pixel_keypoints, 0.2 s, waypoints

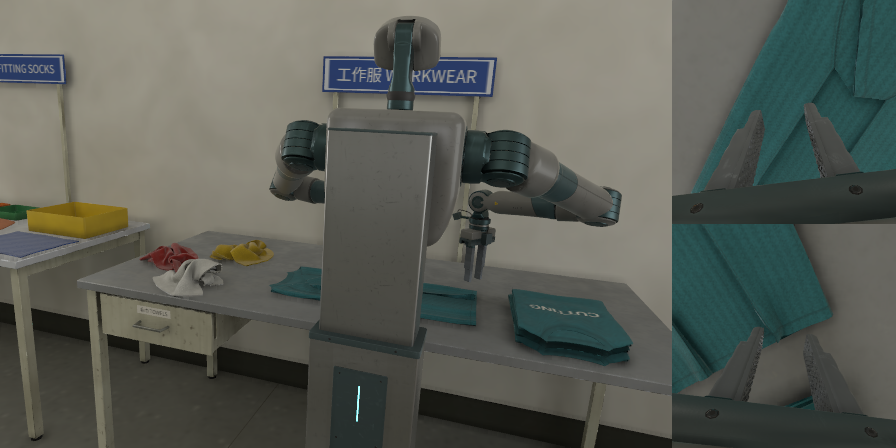R 462 177 1548, -5 98 21, 81 -9 59, 45. L 108 175 1483, -5 97 22, -35 -22 91, 45. Base. Camera 1375, 5 -97 -22

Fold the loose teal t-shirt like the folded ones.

R638523510627576514642573507 L552529487543578485555588489 B500500500
